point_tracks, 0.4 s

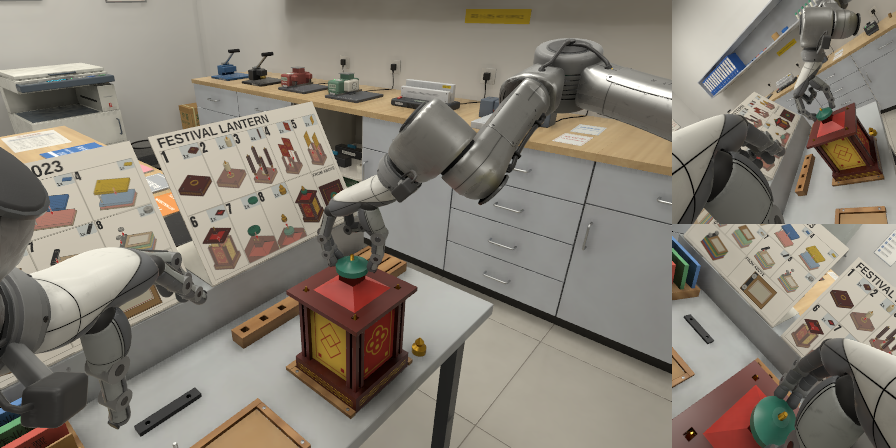R 26 56 694, 2 89 45, -88 -20 43, 45, tips 13 19 134, 26 81 136, 7 79 135, -11 46 62. L -160 113 406, 9 69 72, -21 72 -66, 104, tips 9 10 133, 25 -112 135, 6 -113 135, -11 -113 131. Base. Camera 584, -2 -89 -45
0: (351.3, 187.1, 0.640)
1: (370.4, 263.6, 0.680)
2: (333.3, 253.9, 0.708)
3: (0.013, 0.019, 0.134)
4: (0.026, 0.081, 0.136)
5: (0.007, 0.079, 0.135)
6: (-0.011, 0.046, 0.062)
10: (96.7, 264.5, 0.320)
11: (123.5, 414.6, 0.365)
12: (188.8, 291.3, 0.447)
13: (0.009, 0.010, 0.133)
14: (0.025, -0.112, 0.135)
15: (0.006, -0.113, 0.135)
16: (-0.011, -0.113, 0.131)
base: (0.000, 0.000, 0.000)

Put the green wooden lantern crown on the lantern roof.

0: (351.1, 189.1, 0.641)
1: (370.7, 265.5, 0.680)
2: (332.6, 255.4, 0.709)
3: (0.013, 0.018, 0.134)
4: (0.026, 0.082, 0.136)
5: (0.007, 0.080, 0.135)
10: (96.9, 264.4, 0.320)
11: (123.6, 414.7, 0.365)
12: (188.9, 291.4, 0.447)
